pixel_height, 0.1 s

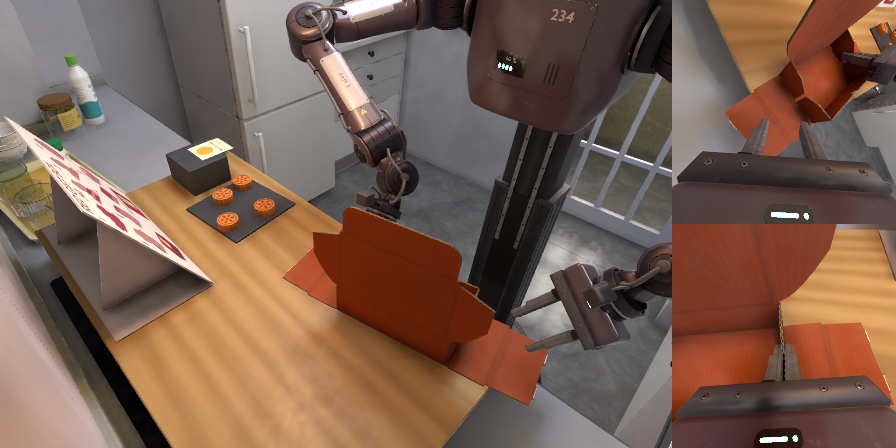R 30 595 556, -40 70 -59, -83 0 56, 2. L 294 547 406, -59 78 19, -19 -36 91, 44. Camera 711, 0 64 77, 100 1 0

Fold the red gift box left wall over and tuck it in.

R353279116500500500499 L547342158516469497500
